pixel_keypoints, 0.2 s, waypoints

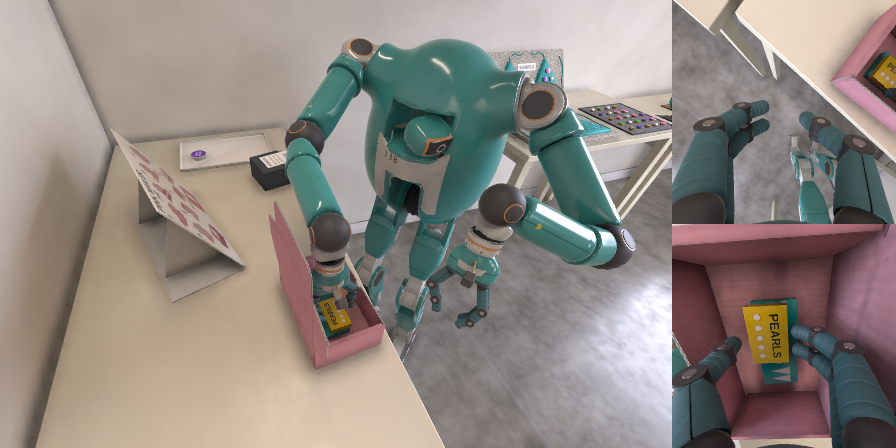R -19 192 758, -4 75 66, -92 24 -33, 56, tips 0 -57 146, 12 16 147, -12 17 147. L 225 173 674, -23 87 43, -83 -40 38, 33, tips 0 26 145, 12 -24 146, -12 -24 146. Base. Camera 699, 4 -75 -66

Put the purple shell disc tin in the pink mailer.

R496548473509597475479612477t500500500i500500500m500500500 L636554500599618502626640498t500500500i500500500m500499500 B500500500
